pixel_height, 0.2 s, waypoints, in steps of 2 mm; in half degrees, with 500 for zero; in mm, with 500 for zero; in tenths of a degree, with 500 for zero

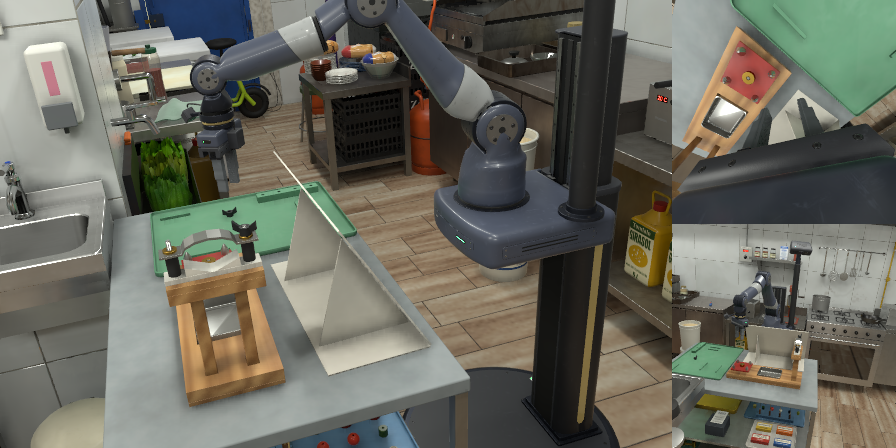R -266 481 1239, 1 100 0, 31 0 95, 40. Base. Camera 1556, -4 43 90, 100 8 0

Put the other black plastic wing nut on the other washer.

R226184513500494501500 B500500500
